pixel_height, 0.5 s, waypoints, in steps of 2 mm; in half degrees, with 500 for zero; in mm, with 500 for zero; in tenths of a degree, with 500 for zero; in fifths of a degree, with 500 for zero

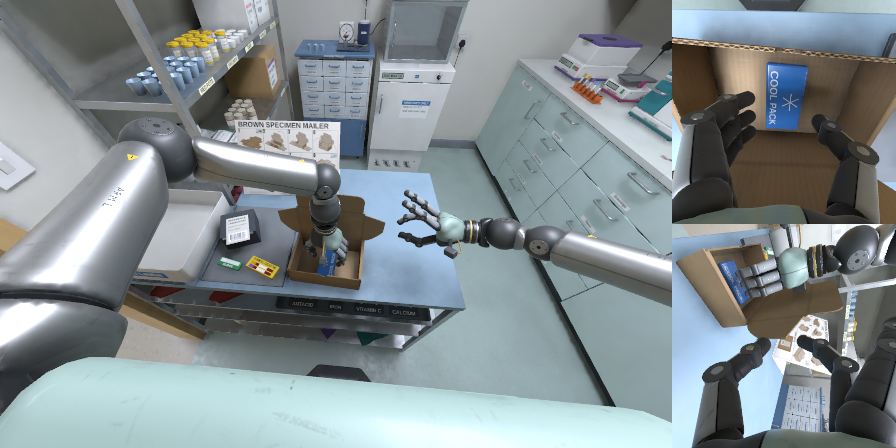R 190 505 380, -92 28 28, -22 -95 22, 30, tips 0 -25 145, 23 103 129, 0 23 147, -23 103 129. L -30 634 369, -1 100 0, -99 -1 15, 66, tips 0 42 145, 23 -41 147, 0 -41 147, -23 -41 147. Base. Head 5 52. Camera 1547, 0 79 62, 100 0 0

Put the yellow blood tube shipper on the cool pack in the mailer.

R403228521500500500499t500500500i500500500m500500500r500500500 L325249476500500500506t500503500i500497500m500497500r500497500 B500500500 E499500
